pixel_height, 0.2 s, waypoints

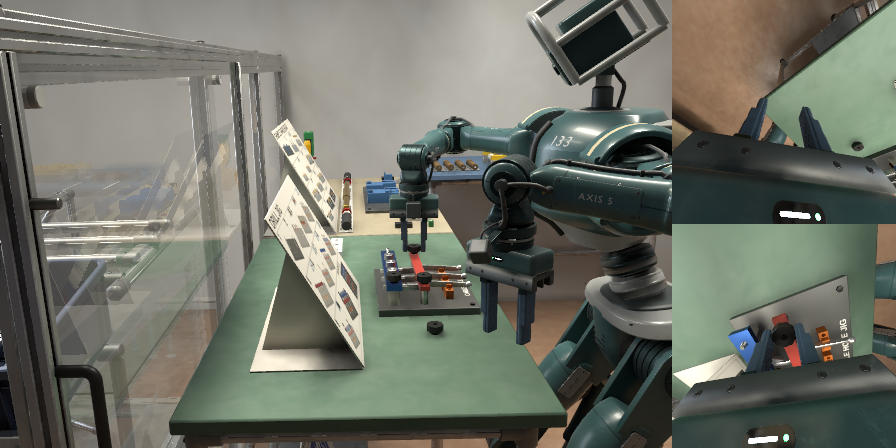R 169 413 1435, 0 100 0, 99 0 -15, 31. L 223 359 818, 0 100 0, -61 0 79, 46. Base. Camera 493, -1 24 97, 100 4 0

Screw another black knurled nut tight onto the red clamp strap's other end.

R413245079500503500469 L506327134 B500500500
